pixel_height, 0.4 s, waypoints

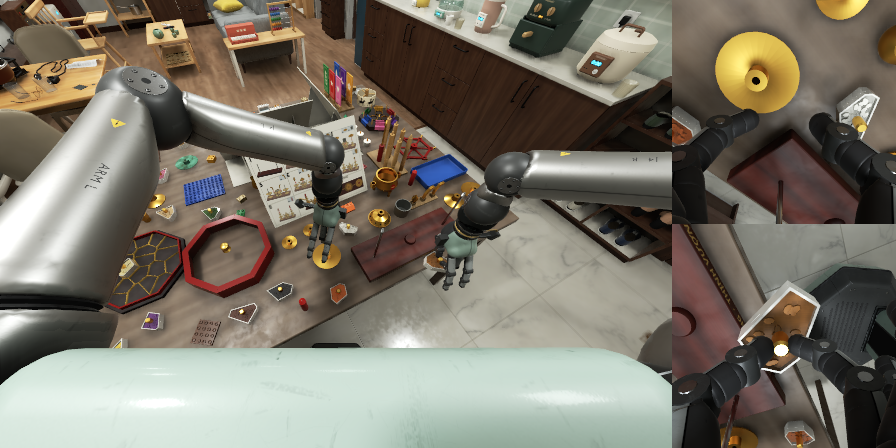R 302 586 276, 1 100 -3, 16 -3 -99, 8, tips 0 -16 144, 23 77 145, 0 10 147, -23 77 145. L -24 613 384, -1 100 -2, 32 2 95, 36, tips 0 28 145, 23 -103 129, 0 -26 146, -23 -103 129. Base. Head 0 56. Camera 726, 0 83 56, 100 0 0

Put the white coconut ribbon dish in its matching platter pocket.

R441258141500500500492t500510496i500500500m500484493r500500500 L341220113501583499501t500501500i500500500m500499500r500500500 B500500500 E501499
